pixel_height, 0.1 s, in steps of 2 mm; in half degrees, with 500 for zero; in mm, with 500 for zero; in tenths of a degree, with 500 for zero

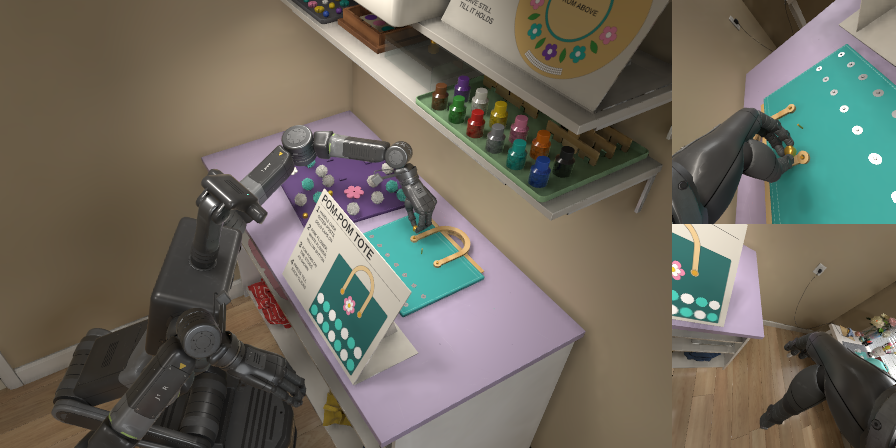R -156 1016 620, 0 100 0, 100 0 -6, 96, tips 15 -12 123, 21 106 124, 4 106 125, -13 107 122, -28 104 102. L 209 1187 1262, 1 100 0, -62 0 78, 5, tips 14 -37 123, 25 -60 126, 5 -53 124, -10 -43 56, -22 -42 51. Base. Camera 2060, -2 68 73, 100 3 0

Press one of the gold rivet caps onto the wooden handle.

R270387522 L415230425500500500495t504481492i497517494m500502499r500500500l501500500 B500500500
